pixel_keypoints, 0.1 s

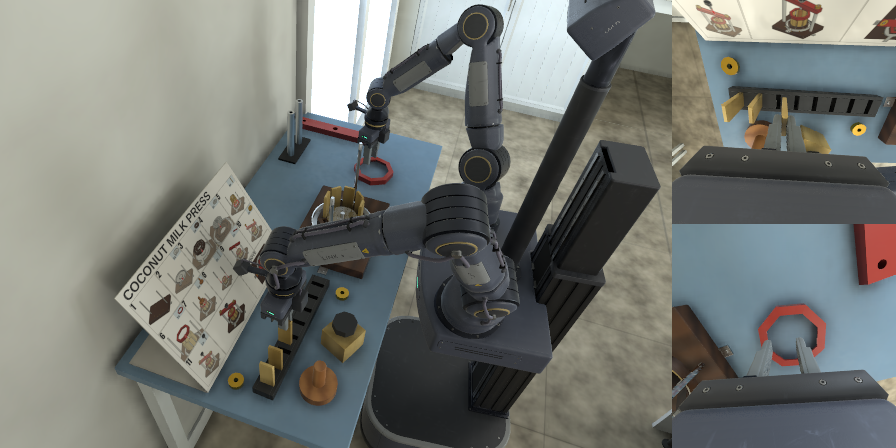R 107 -209 1521, -7 69 72, 56 -57 60, 34. L -107 204 1027, -6 70 71, 38 -65 66, 7. Base. Camera 1005, 7 -70 -72

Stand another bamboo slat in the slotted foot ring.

R538350500528406498539391502 L451559518454607514450618519 B500500500
